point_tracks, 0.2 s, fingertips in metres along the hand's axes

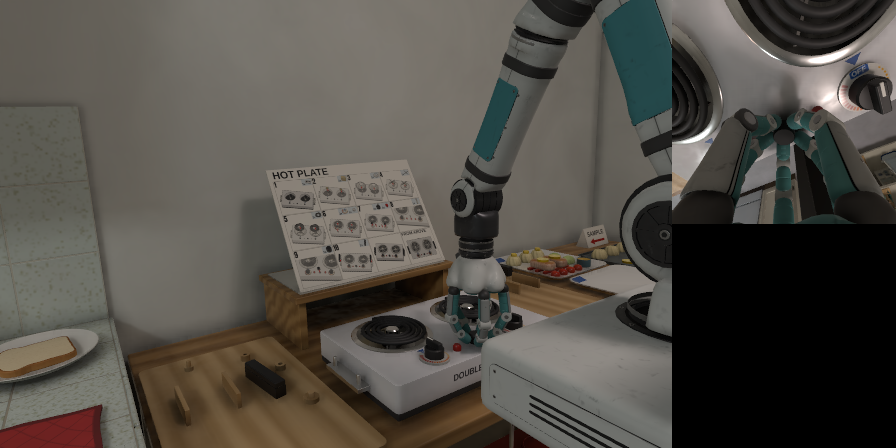R 258 202 827, 6 98 17, 58 11 -81, 24, tips 0 -19 147, 19 -6 147, 11 17 147, -13 16 148, -19 -6 147. Base. Camera 446, -5 -98 -18
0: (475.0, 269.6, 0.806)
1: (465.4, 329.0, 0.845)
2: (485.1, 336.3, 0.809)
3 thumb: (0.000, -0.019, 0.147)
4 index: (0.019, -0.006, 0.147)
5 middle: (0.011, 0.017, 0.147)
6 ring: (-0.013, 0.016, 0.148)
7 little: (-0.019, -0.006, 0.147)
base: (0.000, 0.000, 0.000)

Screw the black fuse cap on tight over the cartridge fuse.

0: (475.1, 269.3, 0.806)
1: (465.0, 328.5, 0.846)
2: (485.9, 336.3, 0.808)
3 thumb: (0.000, -0.020, 0.146)
4 index: (0.020, -0.006, 0.146)
5 middle: (0.013, 0.018, 0.146)
6 ring: (-0.013, 0.017, 0.147)
7 little: (-0.020, -0.006, 0.146)
